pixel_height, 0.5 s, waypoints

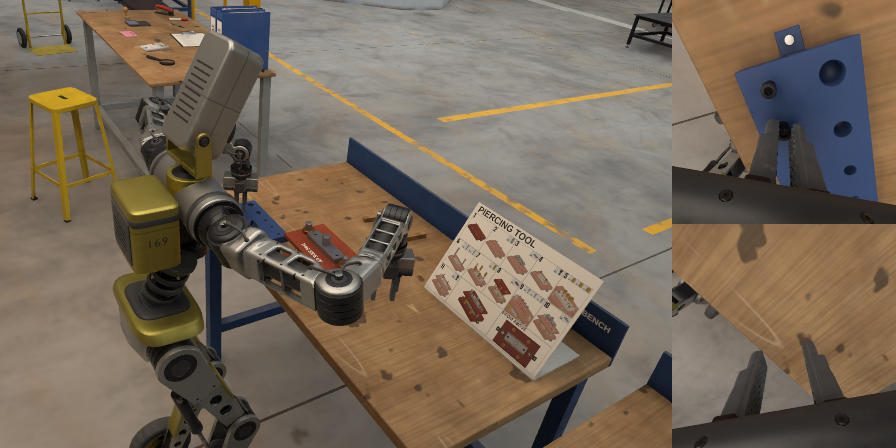R 199 840 1094, 0 100 0, 100 0 6, 35. L -220 985 1693, 0 100 0, 100 0 5, 12. Base. Camera 1032, 5 51 86, 99 -10 0

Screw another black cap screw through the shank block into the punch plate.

L240199075500500500488 B500500500
